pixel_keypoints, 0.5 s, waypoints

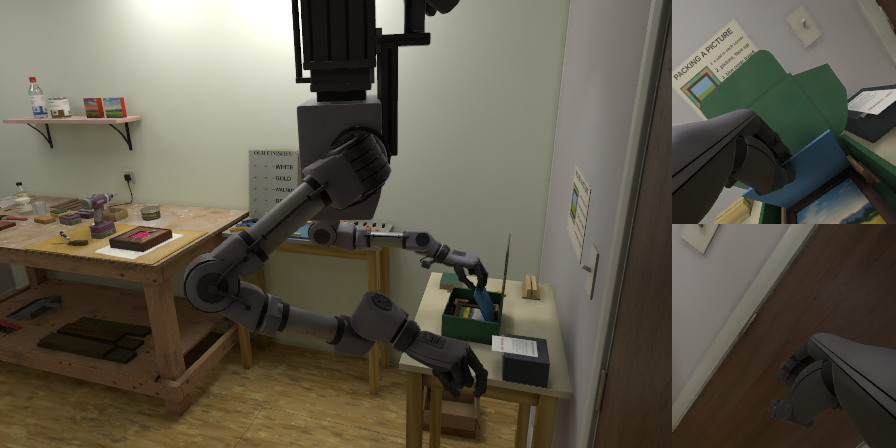R 246 313 883, 42 90 12, 81 -31 -50, 28, tips 15 26 125, 22 68 125, 5 68 125, -11 40 66, -27 38 59. L 448 199 1465, 48 87 10, -78 37 51, 1, tips 15 -37 124, 21 -53 126, 5 -53 126, -12 -42 56, -28 -39 51. Base. Camera 811, -4 -95 -32

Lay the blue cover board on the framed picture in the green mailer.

R603662500615747501641742498t500500500i500500500m500500500r500500500l500500500 L623547501628600510643595502t500514500i501485500m500485500r500500508l500501505 B500500500
